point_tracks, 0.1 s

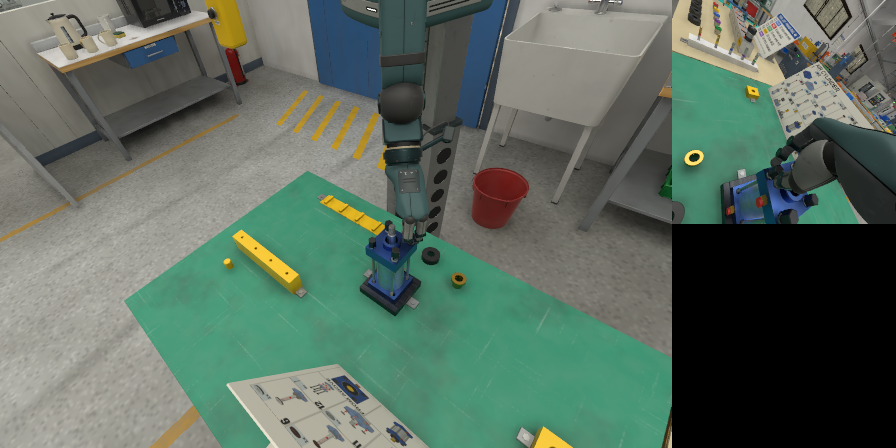R 142 21 598, 11 68 72, -4 73 -68, 0, tips 7 37 125, 24 54 126, 6 45 71. Base. Camera 645, -11 -68 -72
0: (414.7, 185.0, 0.512)
1: (409.5, 230.0, 0.605)
2: (410.9, 237.9, 0.592)
3: (0.007, 0.037, 0.125)
4: (0.024, 0.054, 0.126)
5: (0.006, 0.045, 0.071)
base: (0.000, 0.000, 0.000)

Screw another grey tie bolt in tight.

0: (414.8, 185.1, 0.512)
1: (409.6, 230.0, 0.606)
2: (410.9, 238.0, 0.592)
3: (0.016, 0.043, 0.122)
4: (0.019, 0.050, 0.123)
